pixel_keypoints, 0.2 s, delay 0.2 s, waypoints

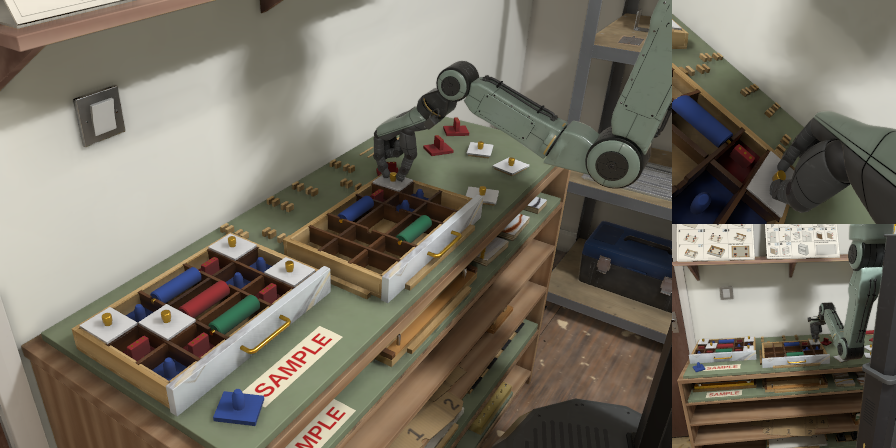R 130 -117 1537, -1 86 52, -86 -26 43, 5, tips 19 39 149, 21 73 150, 8 54 76, -13 52 67. Base. Camera 777, -1 -86 -51

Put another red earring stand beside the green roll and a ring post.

R561332499565408498552404500t500496500i499503500m500497507r500498506 B500500500
